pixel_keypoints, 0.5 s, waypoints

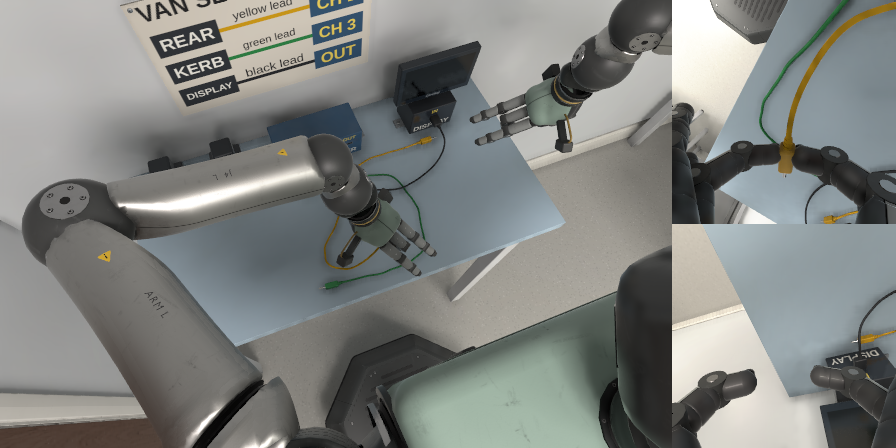R 379 -196 812, -1 16 99, -99 13 -3, 41, tips 0 -30 128, 23 100 131, 0 28 131, -23 102 130. L 103 30 793, 38 35 86, -72 -47 51, 6, tips 0 15 128, 23 -81 144, 0 -9 130, -23 -84 143. Base. Camera 824, -3 -41 -91

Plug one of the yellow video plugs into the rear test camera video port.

R720311499701350499672355499t500500500i500503498m500500500r500499501 L444537473476558472484562475t500493496i500502501m500513492r500497498 B500500500
